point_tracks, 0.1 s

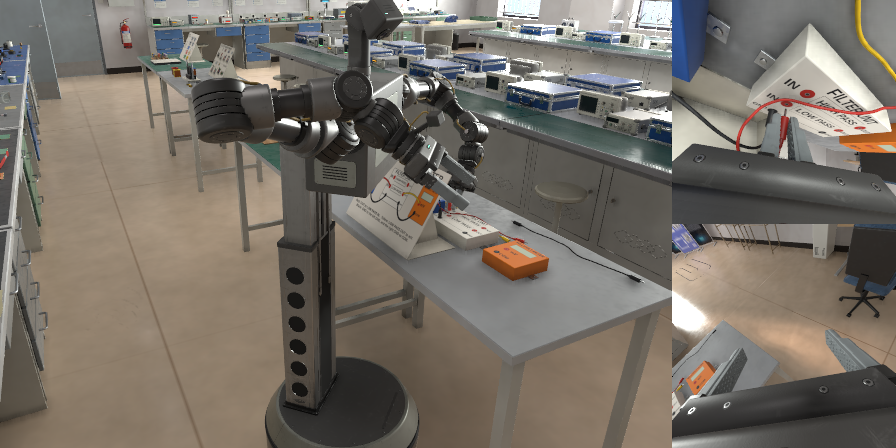R 247 -65 1052, 79 61 5, -30 45 -84, 110. L 411 -66 1956, -39 90 -19, 81 24 -54, 11. Base. Camera 838, -1 -91 -42
0: (414.2, 150.8, 1.047)
1: (466.5, 176.2, 1.107)
2: (459.9, 203.1, 0.998)
10: (461.7, 174.8, 1.979)
11: (454.0, 205.5, 1.948)
12: (445.9, 203.5, 1.965)
base: (0.000, 0.000, 0.000)

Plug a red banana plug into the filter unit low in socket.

0: (414.1, 150.8, 1.047)
1: (466.5, 176.2, 1.107)
2: (459.8, 203.2, 0.998)
10: (461.7, 175.9, 1.981)
11: (452.5, 206.2, 1.953)
12: (447.3, 204.9, 1.963)
